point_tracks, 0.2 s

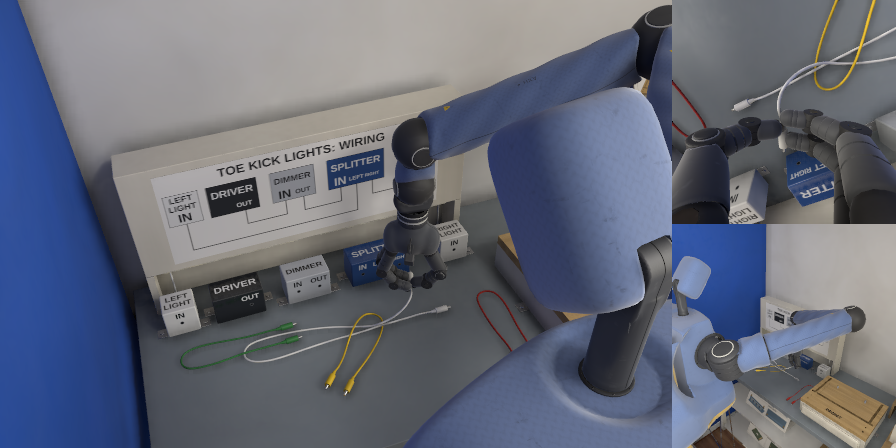R 155 128 1364, 4 76 65, -98 -11 19, 0, tips 0 -14 159, 15 4 160, -15 13 160. Base. Camera 1030, -6 -78 -63
0: (410.3, 241.0, 1.286)
1: (412.9, 283.8, 1.362)
2: (403.4, 282.6, 1.365)
3: (0.000, -0.014, 0.159)
4: (0.015, 0.004, 0.160)
5: (-0.015, 0.013, 0.160)
base: (0.000, 0.000, 0.000)

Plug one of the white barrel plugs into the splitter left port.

0: (400.7, 242.8, 1.290)
1: (404.6, 284.9, 1.366)
2: (395.3, 285.7, 1.365)
3: (0.000, -0.005, 0.154)
4: (0.015, -0.002, 0.156)
5: (-0.015, 0.004, 0.156)
